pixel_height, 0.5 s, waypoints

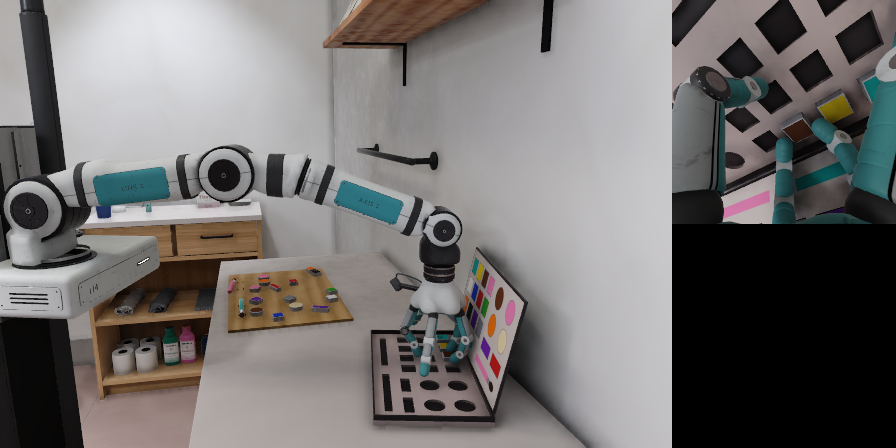R 193 446 909, 0 100 0, 100 0 -7, 57, tips 0 -36 147, 113 -37 129, 21 30 147, -22 30 147, -113 -37 129. Base. Camera 474, 0 20 98, 100 2 0

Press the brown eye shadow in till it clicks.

R437343040500499496462t500516500i500500500m488483500r513482500l500500500 B500500500
